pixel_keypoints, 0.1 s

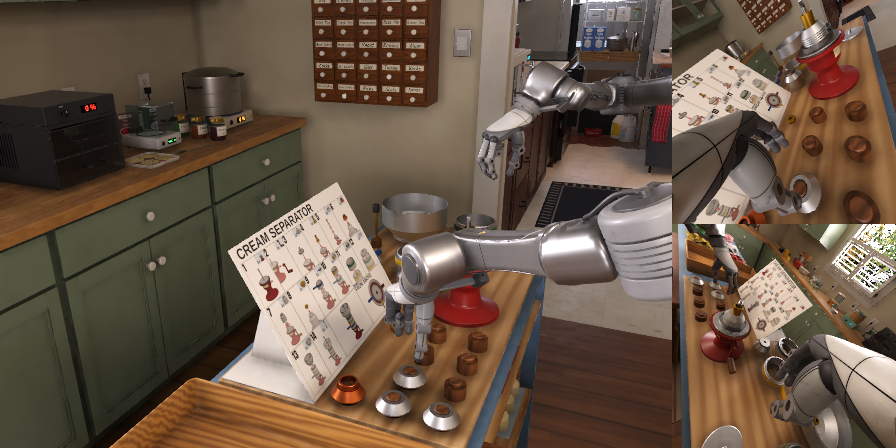R 396 -125 1464, 2 94 35, -97 11 -23, 30, tips 15 28 134, 26 74 135, 7 74 136, -11 43 71. L 135 207 1091, 2 93 37, 26 35 -90, 68, tips 12 -9 134, 26 -93 136, 7 -93 135, -11 -44 71. Base. Camera 679, -2 -93 -35

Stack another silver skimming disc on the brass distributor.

R667347500673419501653422500t500500500i500500500m500501499r500500499 L571602490579712490561672490t500500500i500500500m500500500r500500499 B500500500
